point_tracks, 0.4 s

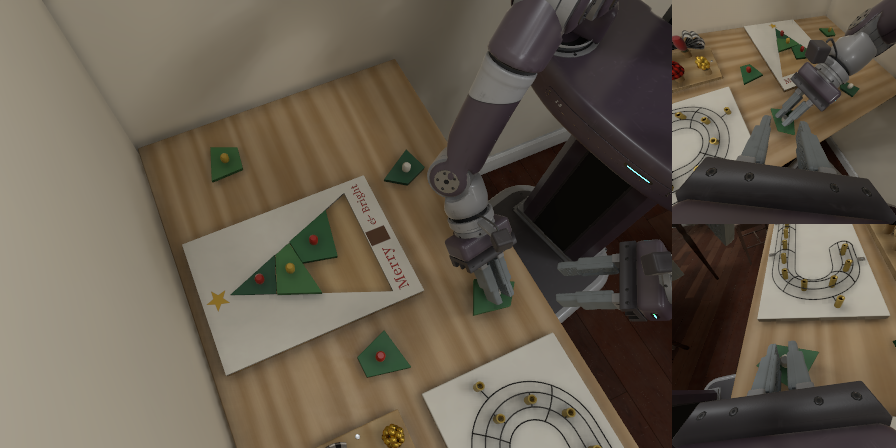R 266 111 865, 41 85 34, -83 50 -25, 15. L 332 86 754, -73 13 67, 22 -89 41, 37. Camera 892, 0 -42 -91
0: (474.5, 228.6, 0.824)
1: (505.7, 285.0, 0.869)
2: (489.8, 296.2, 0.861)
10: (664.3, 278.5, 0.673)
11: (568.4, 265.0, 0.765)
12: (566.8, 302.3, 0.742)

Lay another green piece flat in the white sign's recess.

0: (436.9, 203.9, 0.810)
1: (443.1, 275.8, 0.846)
2: (430.5, 276.7, 0.845)
10: (664.1, 278.1, 0.673)
11: (568.3, 264.8, 0.766)
12: (566.8, 302.0, 0.742)
